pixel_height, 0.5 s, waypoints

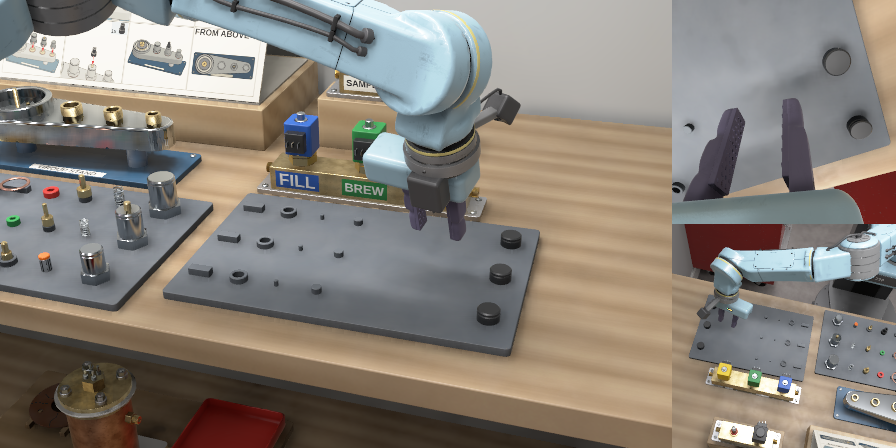R 103 427 760, 16 95 25, 85 0 -53, 32. Camera 496, -1 49 87, 100 3 0

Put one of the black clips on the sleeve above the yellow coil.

R503294043500513500500
